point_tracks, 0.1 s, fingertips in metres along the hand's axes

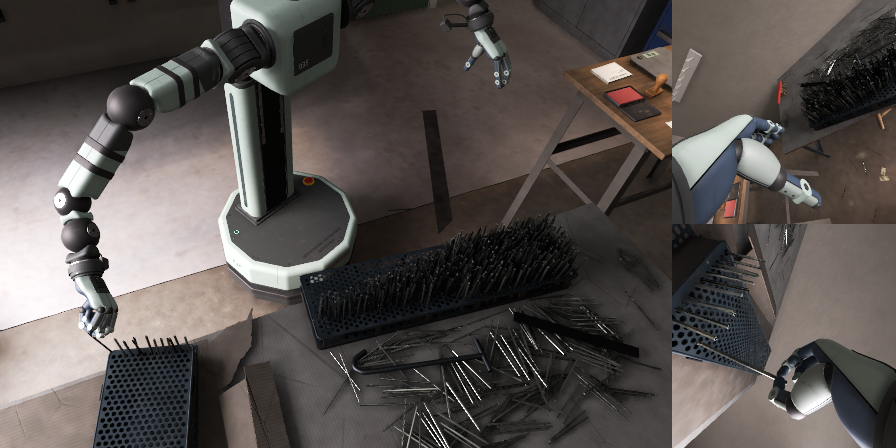R -478 220 1033, -33 94 -3, 89 30 -35, 0, tips 15 32 90, 17 44 92, 5 36 56, -8 35 50. L 367 -369 1318, -4 64 76, -73 -54 42, 81, tips 13 10 103, 18 -89 104, 3 -89 105, -11 -90 102. Base. Camera 1161, 4 -65 -76
0: (110.8, 277.6, 1.036)
1: (86.1, 334.0, 1.036)
2: (93.6, 337.8, 1.029)
3 thumb: (0.015, 0.032, 0.090)
4 index: (0.017, 0.044, 0.092)
5 middle: (0.005, 0.036, 0.056)
6 ring: (-0.008, 0.035, 0.050)
10: (495.7, 30.2, 1.226)
11: (465.8, 66.3, 1.339)
12: (500.1, 83.4, 1.297)
13 thumb: (0.013, 0.010, 0.103)
14 index: (0.018, -0.089, 0.104)
15 middle: (0.003, -0.089, 0.105)
16 ring: (-0.011, -0.090, 0.102)
base: (0.000, 0.000, 0.000)

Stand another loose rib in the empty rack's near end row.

0: (114.0, 280.0, 1.050)
1: (89.6, 335.6, 1.050)
2: (97.0, 339.4, 1.043)
3 thumb: (0.015, 0.036, 0.089)
4 index: (0.017, 0.040, 0.090)
10: (495.7, 30.2, 1.227)
11: (465.8, 66.3, 1.339)
12: (500.1, 83.4, 1.297)
